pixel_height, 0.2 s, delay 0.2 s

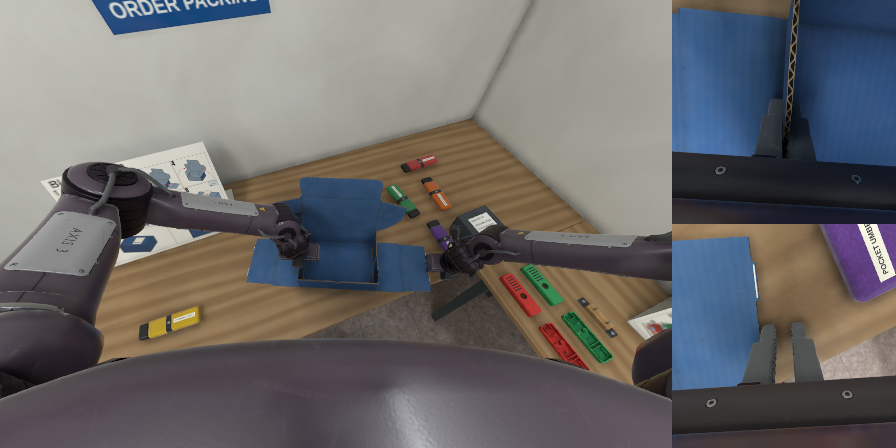R 317 743 307, 2 97 26, 100 0 -5, 13. L -105 738 342, 1 97 26, 100 0 -5, 2. Base. Head 0 57. Camera 757, 0 84 54, 100 0 0

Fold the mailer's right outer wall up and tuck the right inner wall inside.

R431267013500500501501 L304257011500500500498 B500500500
